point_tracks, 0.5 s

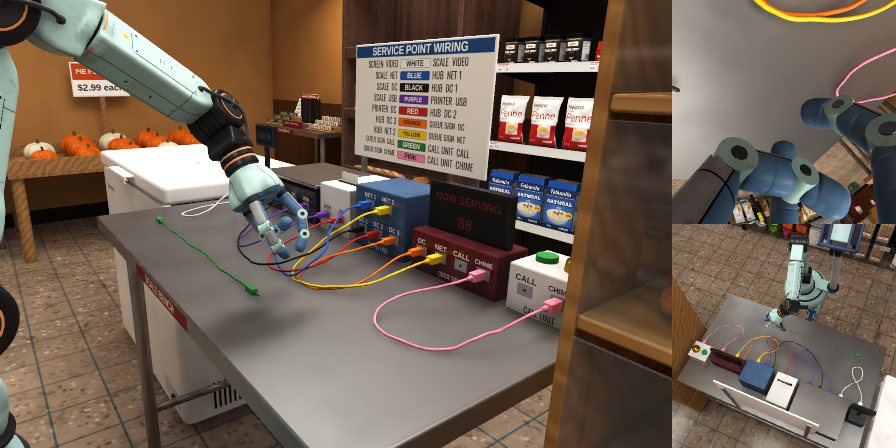R -80 42 816, 48 87 -10, 66 -43 -61, 31, tips 0 29 102, 18 10 146, -18 10 147. Base. Camera 1153, 1 -96 -28
0: (251.3, 185.0, 0.827)
1: (276.6, 254.8, 0.831)
2: (295.4, 242.2, 0.800)
3: (0.000, 0.029, 0.102)
4: (0.018, 0.010, 0.146)
5: (-0.018, 0.010, 0.147)
base: (0.000, 0.000, 0.000)

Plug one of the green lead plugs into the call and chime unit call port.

0: (224.3, 199.1, 0.886)
1: (238.9, 267.1, 0.878)
2: (248.8, 257.8, 0.837)
3: (0.000, 0.028, 0.102)
